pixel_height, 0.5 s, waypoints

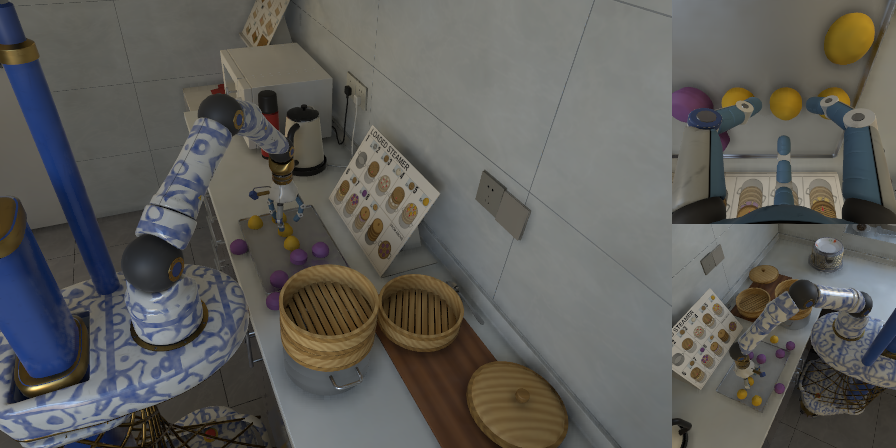R -137 910 1169, 0 100 0, 15 0 99, 58, tips 0 -37 147, 32 18 147, -32 18 147. Base. Camera 968, 2 62 79, 100 -3 0

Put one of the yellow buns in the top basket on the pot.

R285228021500500500472t500509499i492495499m508495499 B500500500
